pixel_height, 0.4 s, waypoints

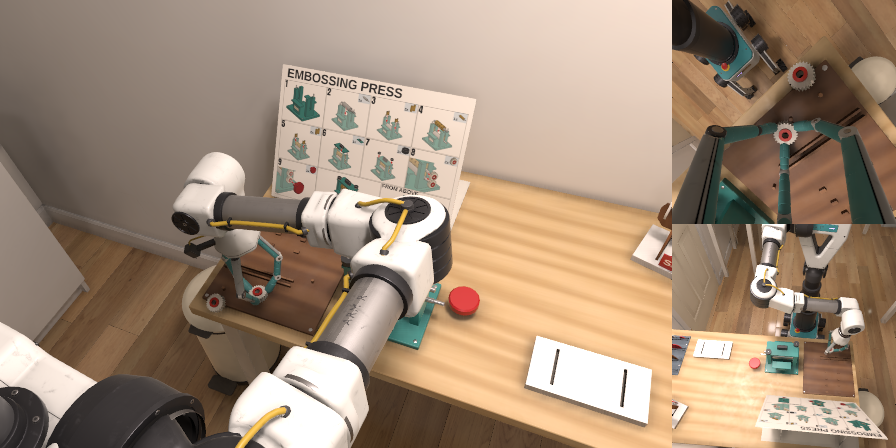R -240 923 640, 5 99 -9, 10 8 99, 27, tips 0 -18 197, 18 11 198, -17 11 198. Base. Camera 936, -7 75 66, 100 9 0

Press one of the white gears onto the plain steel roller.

R256288027500500500525t500538483i450470471m550470471 B500500500
